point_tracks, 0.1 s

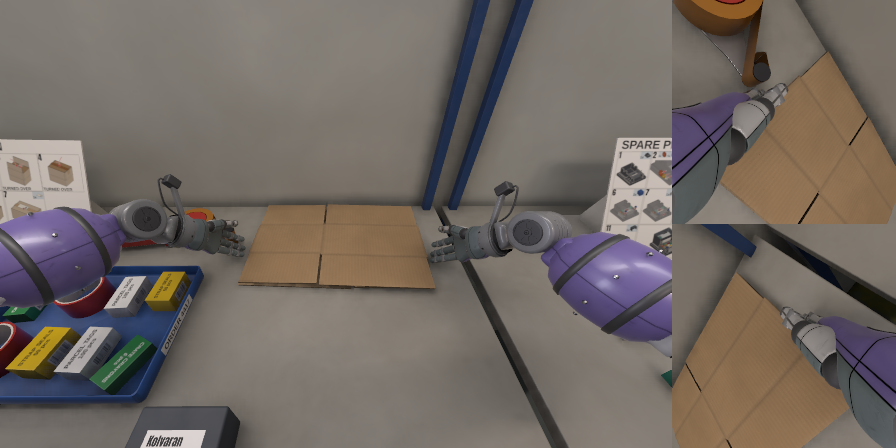R 192 42 600, -91 9 40, 41 25 88, 30, tips 56 104 74, 27 143 97, 4 154 102, -14 141 103. L -192 30 611, 93 12 34, 36 -24 -90, 30, tips 56 -104 75, 26 -143 96, 5 -153 102, -14 -142 101. Base. Head 2 40. Camera 507, 0 -77 -64
0: (479.4, 238.0, 0.551)
1: (418.2, 239.4, 0.578)
2: (421.1, 243.6, 0.621)
3: (0.056, 0.104, 0.074)
4: (0.027, 0.143, 0.097)
5: (0.004, 0.154, 0.102)
6: (-0.014, 0.141, 0.103)
10: (194.4, 230.2, 0.570)
11: (253.1, 233.8, 0.588)
12: (251.3, 238.1, 0.633)
13: (0.056, -0.104, 0.075)
14: (0.026, -0.143, 0.096)
15: (0.005, -0.153, 0.102)
16: (-0.014, -0.142, 0.101)
base: (0.000, 0.000, 0.000)
head: (0.029, 0.698)

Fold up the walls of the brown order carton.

0: (478.3, 239.3, 0.556)
1: (417.6, 240.4, 0.581)
2: (420.2, 244.7, 0.624)
5: (0.004, 0.154, 0.101)
6: (-0.021, 0.146, 0.095)
10: (195.6, 231.8, 0.574)
11: (253.7, 235.0, 0.591)
12: (252.2, 239.4, 0.636)
15: (0.004, -0.154, 0.102)
16: (-0.021, -0.147, 0.094)
